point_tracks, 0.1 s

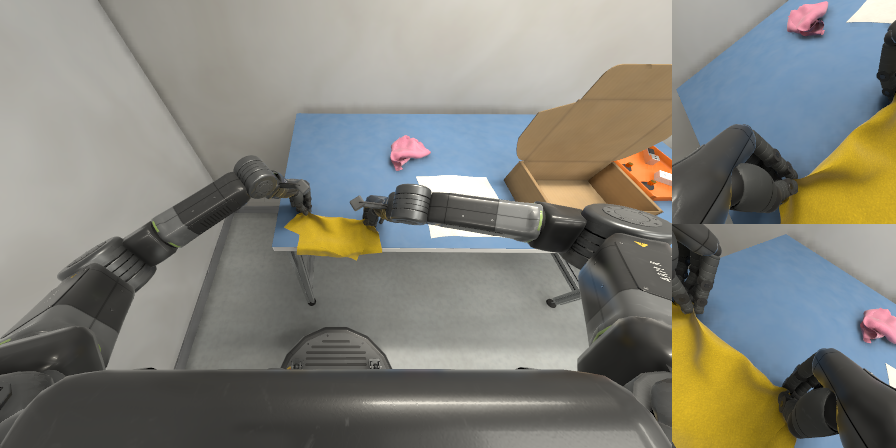R 89 4 653, -19 63 75, -7 -77 63, 0, tips 17 56 116, 16 64 126, 3 55 124, -12 53 122, -28 55 109. L -92 -42 680, 15 67 72, -37 72 -59, 0, tips 17 -42 125, 22 -53 126, 4 -45 124, -13 -47 122, -27 -49 109. Base. Head 0 54. Camera 1373, 0 -55 -84
0: (379.4, 194.4, 0.563)
1: (366.0, 227.0, 0.647)
2: (364.9, 221.7, 0.659)
3: (0.017, 0.056, 0.116)
4: (0.016, 0.064, 0.126)
5: (0.003, 0.055, 0.124)
6: (-0.012, 0.053, 0.122)
7: (-0.028, 0.055, 0.109)
10: (293.5, 176.7, 0.593)
11: (303.2, 211.5, 0.674)
12: (306.1, 207.0, 0.686)
13: (0.017, -0.042, 0.125)
14: (0.022, -0.053, 0.126)
15: (0.004, -0.045, 0.124)
16: (-0.013, -0.047, 0.122)
17: (-0.027, -0.049, 0.109)
base: (0.000, 0.000, 0.000)
head: (0.000, 0.948)

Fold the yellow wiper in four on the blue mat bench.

0: (379.7, 196.6, 0.559)
1: (366.2, 229.1, 0.643)
2: (365.1, 223.7, 0.655)
3: (0.020, 0.073, 0.106)
4: (0.020, 0.039, 0.116)
5: (0.005, 0.046, 0.120)
6: (-0.012, 0.054, 0.122)
13: (0.021, -0.083, 0.099)
14: (0.019, -0.026, 0.113)
15: (0.006, -0.035, 0.118)
head: (0.000, 0.946)
